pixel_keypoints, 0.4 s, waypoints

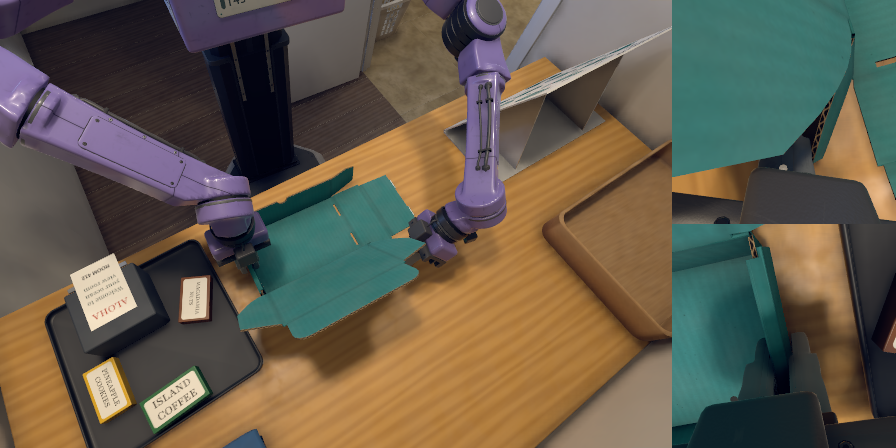R -170 76 693, -4 52 85, -88 38 -28, 13. L 122 83 730, -62 58 53, -14 -74 66, 0. Base. Camera 713, 7 -42 -90

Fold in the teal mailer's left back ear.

R401512507419553505406562507 L583442529546501526552512531 B500500500
